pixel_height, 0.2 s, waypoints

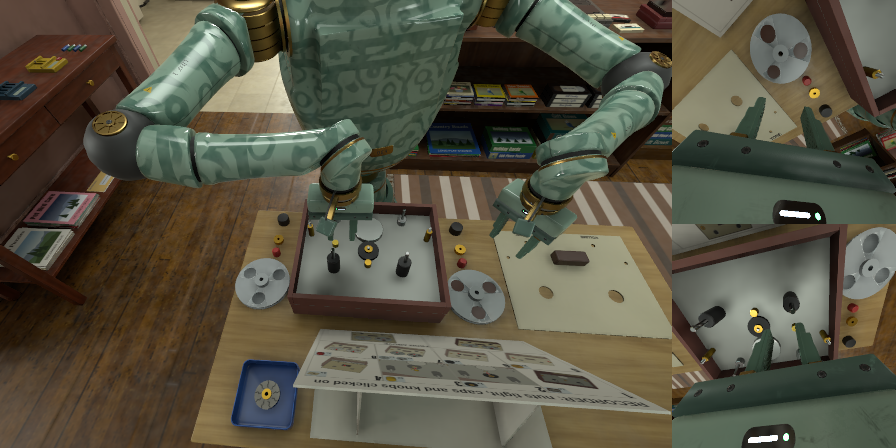R -3 507 354, 0 100 0, -100 0 4, 32. L 328 518 337, 0 100 -1, -59 0 81, 50. Base. Camera 671, -2 80 60, 100 3 0

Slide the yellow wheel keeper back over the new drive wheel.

R342238135500505500500 L508241153 B500500500
